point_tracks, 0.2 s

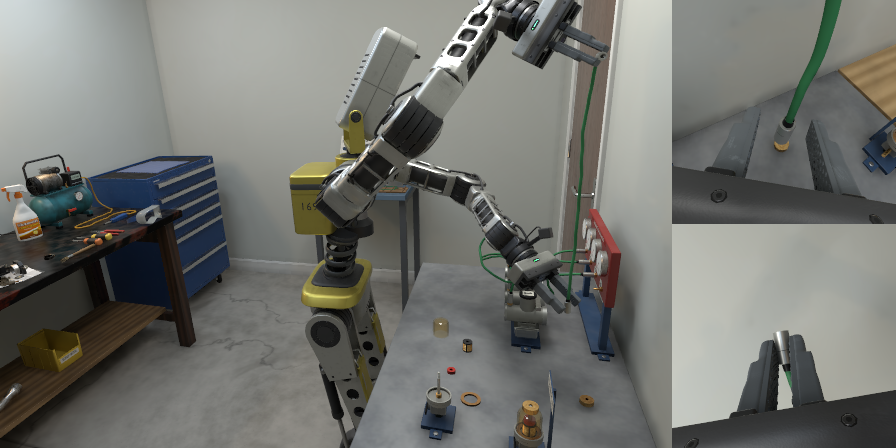R 415 -273 754, 58 60 -55, -41 80 44, 11. L 495 170 1013, 47 68 -56, -87 24 -43, 40. Base. Camera 725, -7 -94 -32
0: (533.6, 24.7, 0.820)
1: (600.9, 43.1, 0.747)
2: (588.1, 61.8, 0.761)
10: (526.4, 261.7, 1.081)
11: (556.0, 306.6, 1.000)
12: (574.5, 297.8, 1.026)
base: (0.000, 0.000, 0.000)

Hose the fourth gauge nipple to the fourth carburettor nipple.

0: (533.6, 24.6, 0.820)
1: (598.6, 46.3, 0.750)
2: (590.3, 58.5, 0.759)
10: (526.7, 261.9, 1.081)
11: (556.4, 306.9, 1.000)
12: (574.9, 298.0, 1.026)
